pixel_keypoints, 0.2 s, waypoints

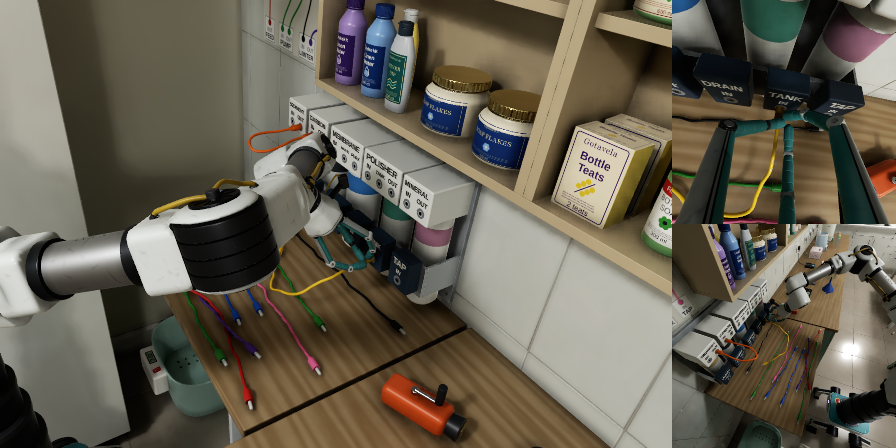R 56 75 1111, 52 56 64, 24 63 -74, 6, tips 0 -4 196, 13 -3 199, -2 10 198. Base. Camera 780, 8 -84 -54

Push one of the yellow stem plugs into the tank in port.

R492501495519536505526562485t500477504i507515501m482502502 B500500500
